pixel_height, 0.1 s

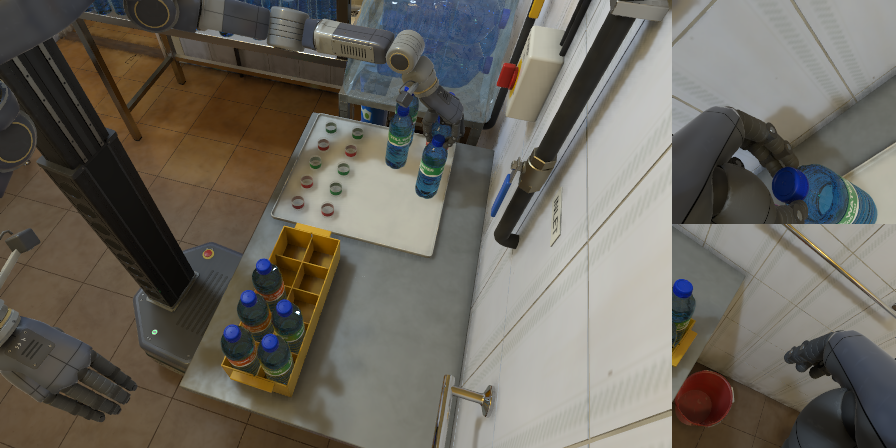R -346 637 182, 0 100 0, 92 0 -40, 96, tips 15 -12 123, 21 106 124, 4 106 125, -13 107 122, -28 104 102. L 245 788 781, 0 100 0, -95 0 33, 26, tips 15 -26 125, 24 -67 125, 6 -66 126, -10 -41 65, -21 -40 59. Base. Camera 995, -1 83 56, 100 1 0

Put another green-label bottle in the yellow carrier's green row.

R092371358 L438139208500500500484t500500499i499500500m500501500r500500500l500500500 B500500500
